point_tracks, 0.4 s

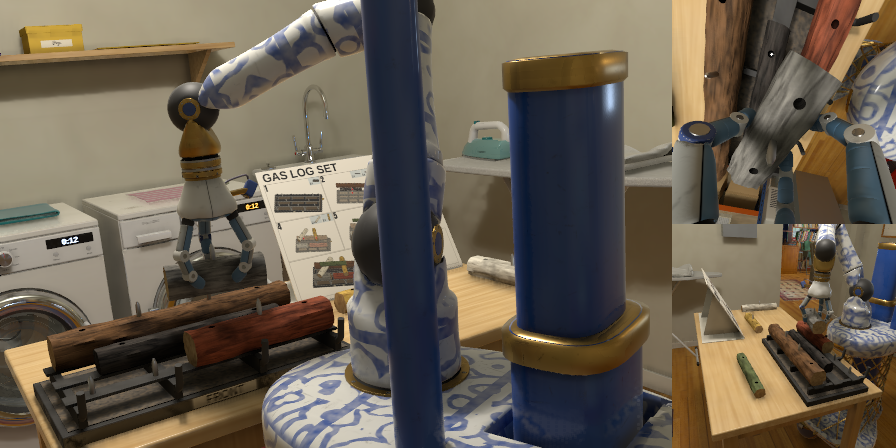R -183 76 1114, 9 97 21, 33 17 -93, 58, tips 0 -43 147, 28 20 145, -28 19 145. Base. Camera 452, -9 -98 -20
0: (204.4, 195.5, 1.089)
1: (210.3, 267.0, 1.150)
2: (219.5, 278.7, 1.077)
3: (0.000, -0.043, 0.147)
4: (0.028, 0.020, 0.145)
5: (-0.028, 0.019, 0.145)
base: (0.000, 0.000, 0.000)

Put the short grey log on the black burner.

0: (142.5, 202.4, 1.020)
1: (147.9, 280.2, 1.072)
2: (161.0, 289.3, 1.018)
3: (0.000, -0.028, 0.143)
4: (0.024, 0.010, 0.143)
5: (-0.024, 0.010, 0.143)
